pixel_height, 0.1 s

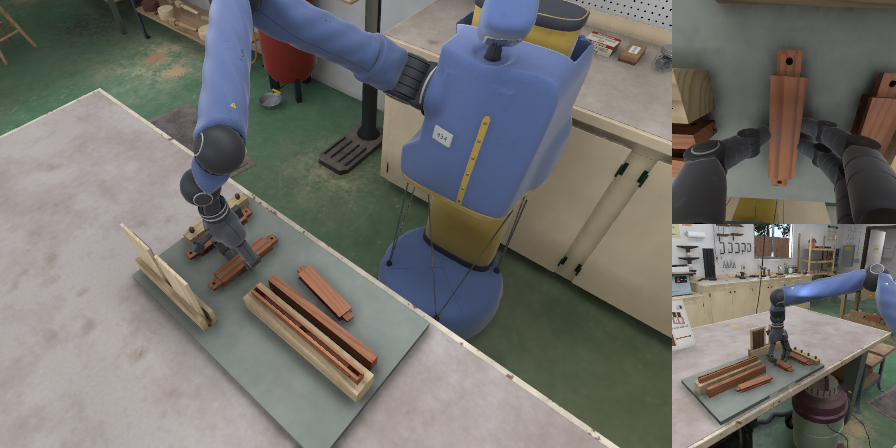R -253 846 607, 10 99 7, -73 3 68, 34, tips 0 -28 176, 15 28 178, -15 28 178. Base. Camera 890, -2 77 64, 100 3 0

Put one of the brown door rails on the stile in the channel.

R240253059500500500485t500525490i500481494m500478493 B500500500
